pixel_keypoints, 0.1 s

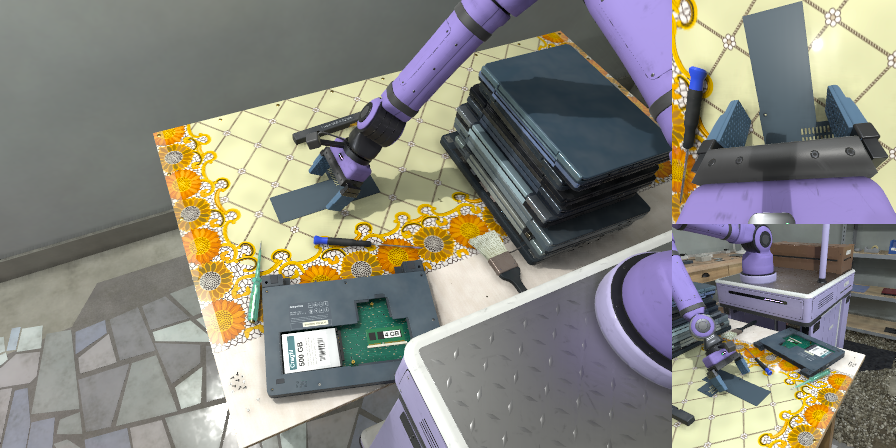R -20 -80 975, -57 62 53, -38 -78 50, 94. Camera 798, 4 -55 -83

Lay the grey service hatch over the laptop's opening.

R522388504499475504480418504
